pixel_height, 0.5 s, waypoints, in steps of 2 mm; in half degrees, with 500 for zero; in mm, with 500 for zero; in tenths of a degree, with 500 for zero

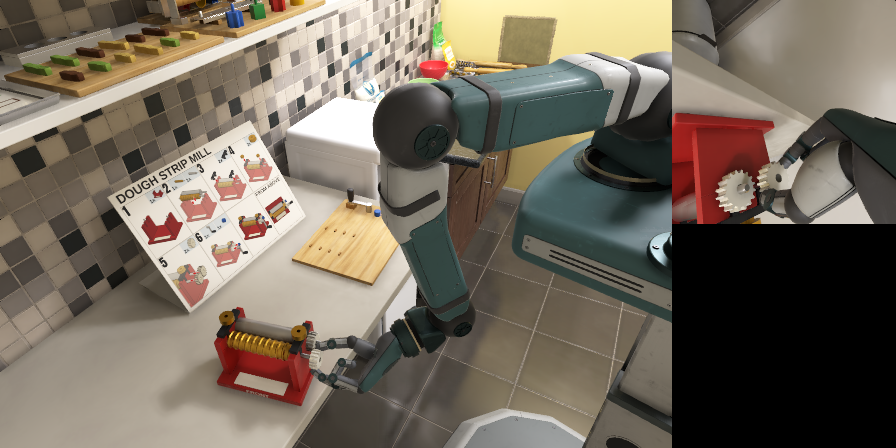R -77 640 482, -97 -9 22, -22 65 -73, 14, tips 15 27 124, 15 67 125, 7 45 63. Base. Camera 1585, -5 59 81, 100 8 0

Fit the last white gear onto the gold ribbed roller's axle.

R312357473500502500486t502519494i504481494m500500500
